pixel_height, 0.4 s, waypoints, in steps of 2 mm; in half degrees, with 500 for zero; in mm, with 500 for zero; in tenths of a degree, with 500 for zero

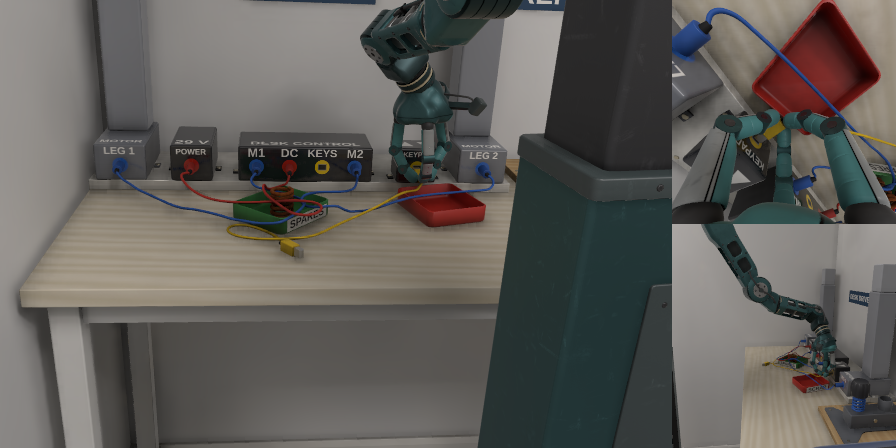R 160 362 1117, 8 100 -3, -82 5 -58, 9, tips 0 -15 151, 7 4 148, -13 7 152. Base. Camera 1189, 2 38 93, 100 -4 0

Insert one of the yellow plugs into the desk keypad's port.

R417165417506500501522t500531478i470482471m537478465
